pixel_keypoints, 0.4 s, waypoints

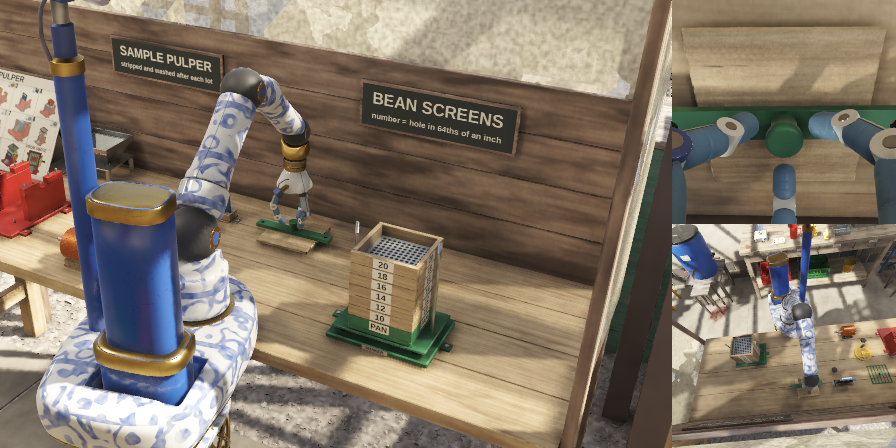R -111 -12 2141, -4 88 47, -57 -40 71, 42, tips 0 -29 146, 25 14 147, -25 15 147. Base. Camera 1859, 3 -88 -47

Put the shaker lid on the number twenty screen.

R458440504463507506452495503t500501500i500500500m500500500 B500500500
